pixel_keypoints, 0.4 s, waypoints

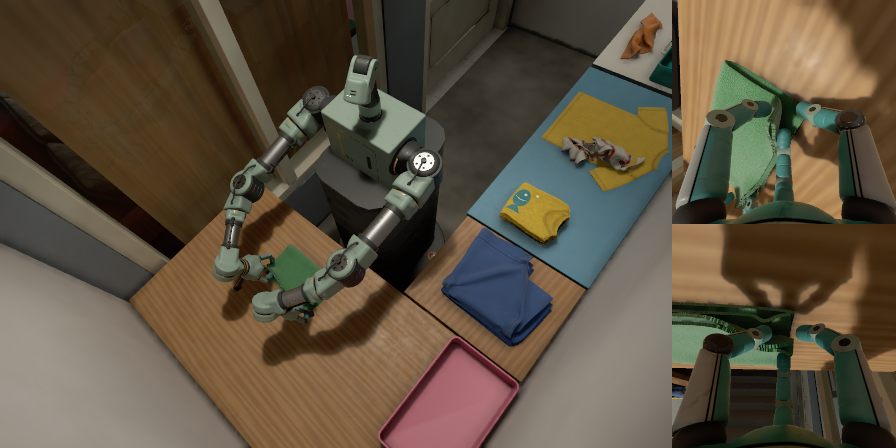R -254 164 1535, 42 10 90, -40 -87 28, 33, tips 0 -25 147, 21 12 147, -21 12 147. L -101 285 1444, 47 15 87, 22 93 -28, 34, tips 0 25 146, 22 -12 146, -22 -13 146. Base. Camera 2204, -16 -45 -88

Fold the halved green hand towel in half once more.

R410541454429558458425543459t500500500i500500500m500500500 L451601451469617456467599457t500500500i500500500m500500500 B500500500
